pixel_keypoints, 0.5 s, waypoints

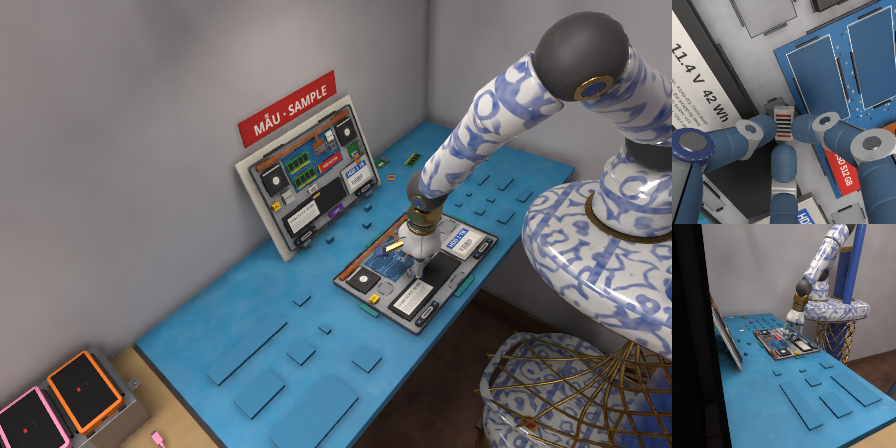R 177 91 978, 6 60 80, 6 -80 60, 13, tips 0 -14 147, 12 7 147, -13 7 147. Base. Camera 775, -12 -73 -67

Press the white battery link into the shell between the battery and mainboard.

R583514505578568507577553503i500501500m500500500 B500500500
